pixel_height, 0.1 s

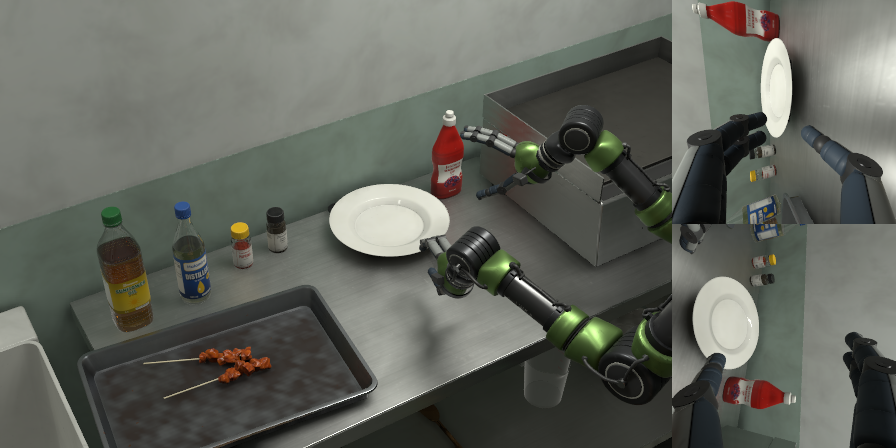R 252 1110 1645, -89 26 39, -23 -97 10, 126, tips 0 -75 146, 12 74 147, -12 74 147. L 155 1257 1521, -30 39 87, 13 92 -37, 38, tips 0 28 145, 12 -27 147, -12 -27 147. Camera 1356, -2 61 80, 100 3 0

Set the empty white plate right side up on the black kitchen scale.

done
